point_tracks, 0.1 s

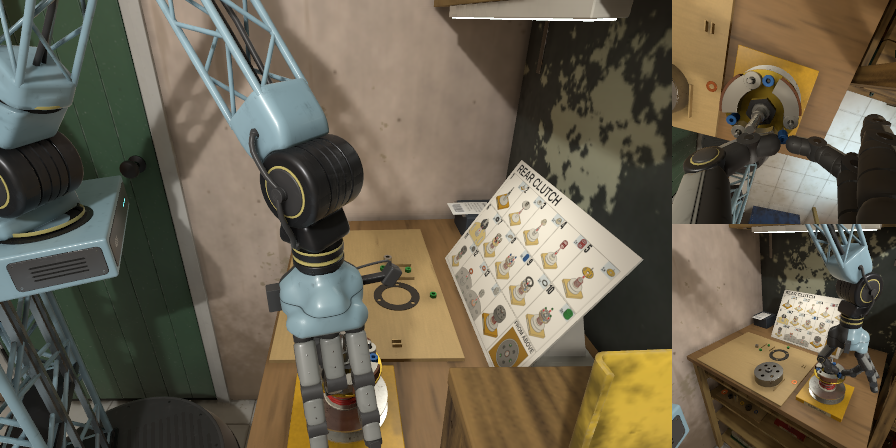R -11 200 548, 5 89 46, 22 44 -87, 6, tips 0 -16 158, 30 109 170, 0 12 160, -30 100 174. Camera 570, -4 -89 -46
0: (321.0, 299.0, 0.493)
1: (324.7, 362.7, 0.559)
2: (328.5, 376.9, 0.537)
3: (0.000, -0.016, 0.158)
4: (0.030, 0.109, 0.170)
5: (0.000, 0.012, 0.160)
6: (-0.030, 0.100, 0.174)

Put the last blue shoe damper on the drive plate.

0: (321.2, 302.4, 0.496)
1: (325.4, 367.0, 0.559)
2: (328.3, 378.1, 0.542)
3: (0.000, -0.014, 0.157)
4: (0.030, 0.112, 0.168)
5: (0.000, 0.008, 0.158)
